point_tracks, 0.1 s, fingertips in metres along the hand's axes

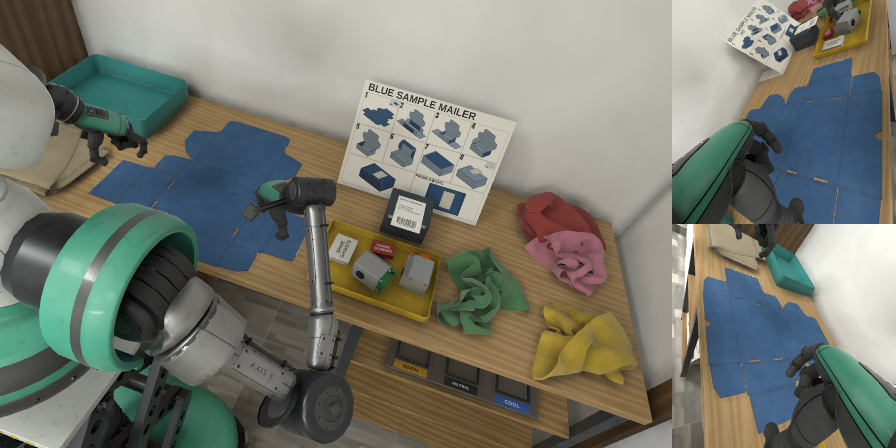R -138 -3 889, -17 62 77, -51 -72 47, 40, tips 15 9 118, 15 84 117, 6 44 74, -10 40 66, -21 39 59. L -484 -148 952, -9 64 76, -91 26 -32, 40, tips 15 -9 117, 16 -84 117, 6 -44 74, -10 -40 66, -21 -39 60. Base. Camera 854, 14 -65 -75
0: (273.0, 182.2, 0.797)
1: (276.2, 231.8, 0.875)
2: (263.8, 211.5, 0.903)
3 thumb: (0.015, 0.009, 0.118)
4 index: (0.015, 0.084, 0.117)
5 middle: (0.006, 0.044, 0.074)
6 ring: (-0.010, 0.040, 0.066)
7 little: (-0.021, 0.039, 0.059)
10: (104.4, 113.6, 0.860)
11: (107.8, 160.8, 0.942)
12: (136.0, 155.2, 0.961)
13 thumb: (0.015, -0.009, 0.117)
14 index: (0.016, -0.084, 0.117)
15 middle: (0.006, -0.044, 0.074)
16 ring: (-0.010, -0.040, 0.066)
17 little: (-0.021, -0.039, 0.060)
base: (0.000, 0.000, 0.000)

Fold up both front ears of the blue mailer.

0: (255.1, 190.7, 0.832)
1: (260.5, 235.4, 0.914)
2: (246.6, 219.1, 0.935)
3 thumb: (0.015, 0.014, 0.108)
4 index: (0.015, 0.080, 0.109)
5 middle: (0.006, 0.044, 0.075)
7 little: (-0.022, 0.039, 0.060)
10: (90.7, 131.7, 0.881)
11: (97.3, 175.3, 0.966)
12: (122.2, 172.4, 0.978)
13 thumb: (0.015, -0.014, 0.108)
14 index: (0.016, -0.080, 0.109)
15 middle: (0.007, -0.044, 0.074)
17 little: (-0.021, -0.038, 0.060)
